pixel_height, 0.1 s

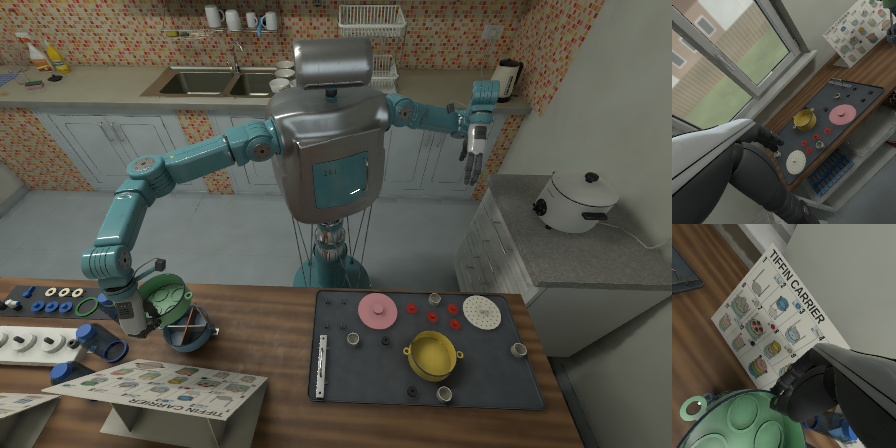R -471 742 338, -5 94 35, 8 35 -93, 0, tips 14 38 124, 21 51 125, 4 53 125. L 405 589 765, 0 100 0, 9 0 100, 96, tips 15 12 123, 21 -106 124, 4 -106 125. Base. Camera 991, 0 74 67, 100 0 0

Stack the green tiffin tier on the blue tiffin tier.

R160324217500500500500t503517494i498488495m501496498 L464168401 B500500500
